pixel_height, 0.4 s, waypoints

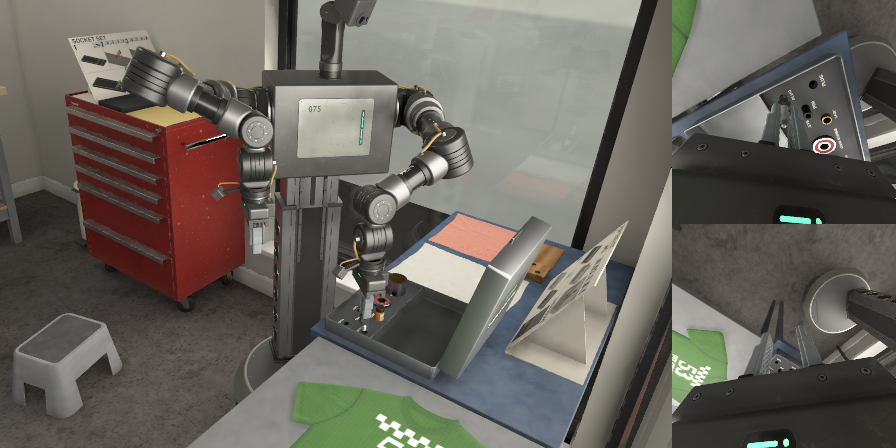R -150 683 1204, 0 100 0, -29 0 96, 34. L 127 827 1158, 0 100 -1, -28 1 96, 11. Base. Camera 916, 3 45 89, 100 -7 0

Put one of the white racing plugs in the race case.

R254243233 L366312081500500500495 B500500500
